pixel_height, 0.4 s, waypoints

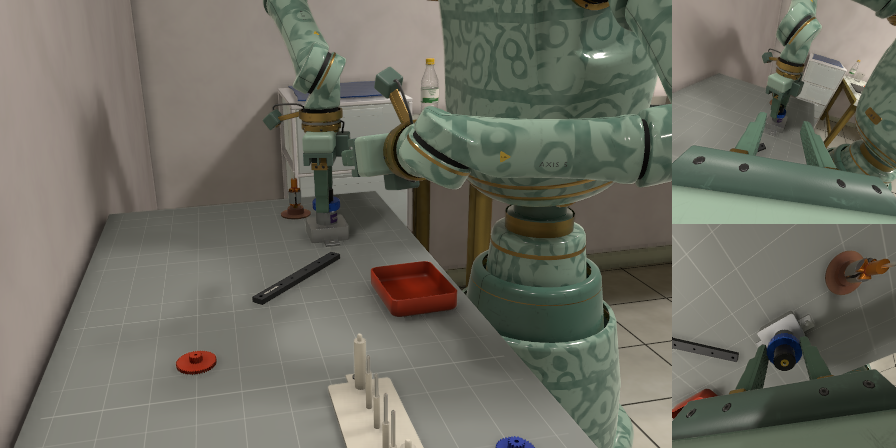R -30 336 1050, 0 100 0, 11 0 99, 44. L 37 219 875, -34 26 90, 93 -1 35, 48. Base. Camera 399, -1 34 94, 100 3 0

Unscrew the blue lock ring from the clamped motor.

R325198065500389499491 L368154180 B500500500
